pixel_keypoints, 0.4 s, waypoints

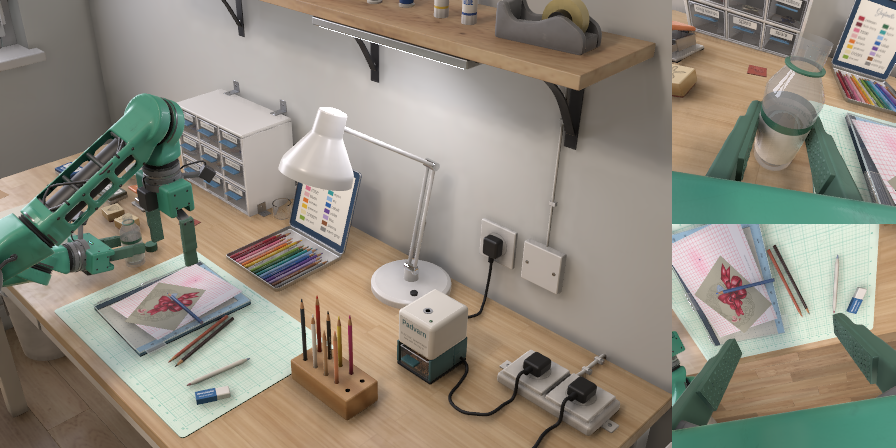R -294 40 1415, 3 86 50, 67 36 -65, 104. L -448 43 1763, 71 -17 69, 70 34 -63, 45. Base. Camera 956, -3 -86 -50

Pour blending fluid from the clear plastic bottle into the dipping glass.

L259518494314511496300498494
